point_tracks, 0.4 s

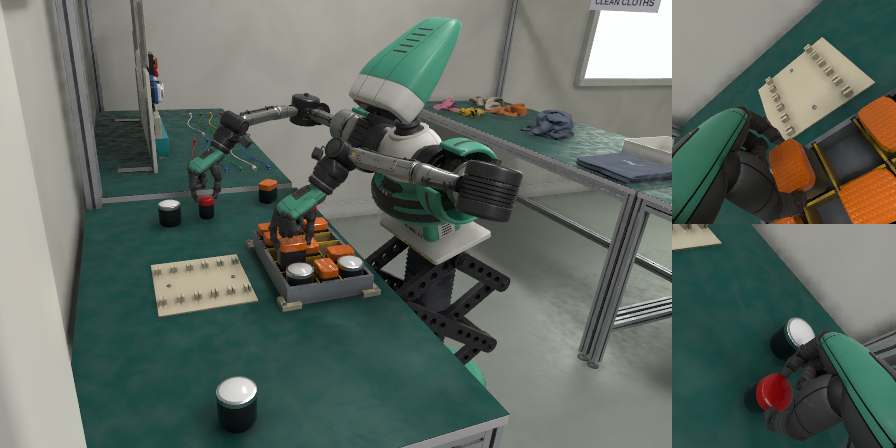R -369 -79 1440, -5 91 41, -80 21 -57, 24, tips 15 20 124, 15 73 126, 6 44 74, -10 40 66, -21 39 59. L -96 38 1117, -5 91 40, 92 -12 37, 36, tips 15 -12 124, 15 -81 125, 6 -45 63, -10 -43 56, -22 -42 51. Camera 590, 5 -91 -40
0: (202.2, 154.2, 1.391)
1: (211.7, 193.8, 1.452)
2: (197.2, 196.6, 1.428)
3: (0.015, 0.020, 0.124)
4: (0.015, 0.073, 0.126)
5: (0.006, 0.044, 0.074)
6: (-0.010, 0.040, 0.066)
7: (-0.021, 0.039, 0.059)
10: (291.9, 189.0, 1.068)
11: (303.2, 238.8, 1.127)
12: (279.0, 242.1, 1.107)
13: (0.015, -0.012, 0.124)
14: (0.015, -0.081, 0.125)
15: (0.006, -0.045, 0.063)
16: (-0.010, -0.043, 0.056)
17: (-0.022, -0.042, 0.051)

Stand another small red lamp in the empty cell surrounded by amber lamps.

0: (202.3, 154.9, 1.391)
1: (209.1, 195.0, 1.448)
2: (199.8, 196.7, 1.432)
3: (0.016, 0.028, 0.123)
4: (0.016, 0.061, 0.124)
5: (0.006, 0.044, 0.072)
6: (-0.010, 0.040, 0.064)
7: (-0.021, 0.039, 0.057)
10: (291.7, 205.2, 1.083)
11: (299.7, 254.0, 1.139)
12: (282.1, 256.6, 1.124)
13: (0.016, -0.018, 0.124)
14: (0.016, -0.075, 0.125)
15: (0.006, -0.044, 0.064)
17: (-0.021, -0.041, 0.051)
